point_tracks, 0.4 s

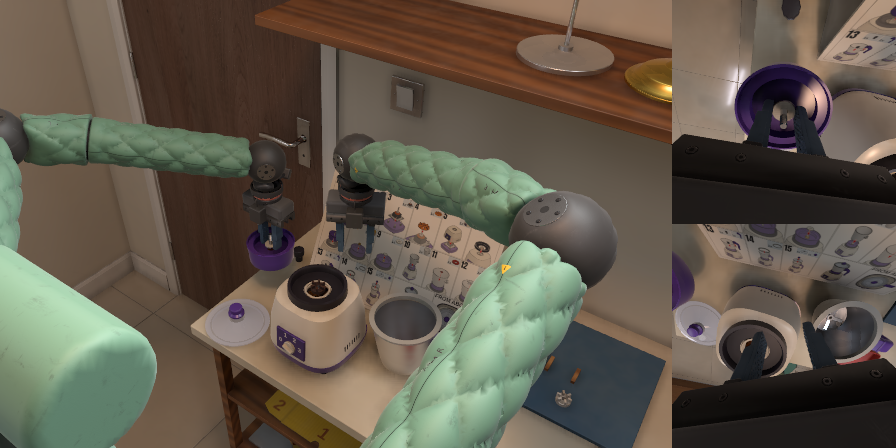R 39 43 1275, 0 79 61, 99 7 -8, 46. L -147 37 1422, 0 80 60, 80 36 -48, 26. Base. Camera 1039, 0 -79 -61
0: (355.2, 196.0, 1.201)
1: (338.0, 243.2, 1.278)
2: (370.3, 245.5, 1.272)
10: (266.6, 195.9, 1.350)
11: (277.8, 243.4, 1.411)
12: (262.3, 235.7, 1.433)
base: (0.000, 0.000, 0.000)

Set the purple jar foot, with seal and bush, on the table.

0: (340.3, 205.0, 1.192)
1: (330.3, 244.9, 1.286)
2: (350.3, 261.8, 1.244)
10: (267.8, 223.1, 1.401)
11: (274.3, 265.5, 1.469)
12: (267.8, 262.1, 1.478)
